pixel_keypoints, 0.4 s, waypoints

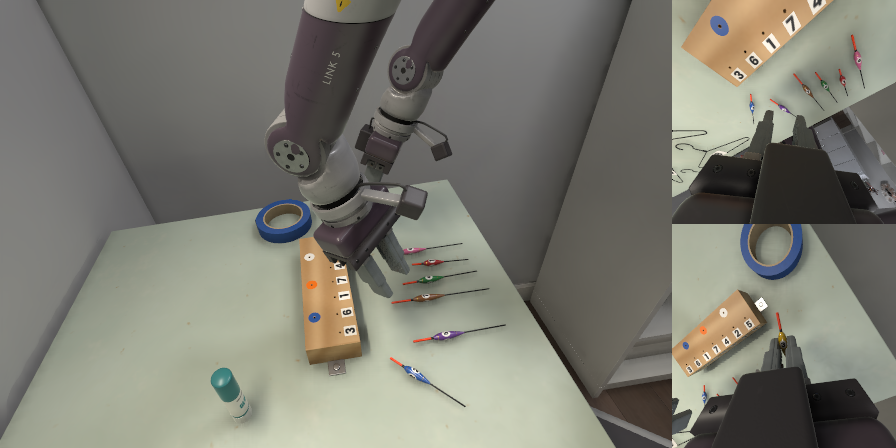R 55 -56 687, -27 76 59, 31 -51 80, 11. L 70 69 506, 46 70 54, 61 -69 39, 30. Camera 496, -11 -76 -64

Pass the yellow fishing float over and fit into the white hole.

R572354486531446465531438463 L495410509542472542520513562
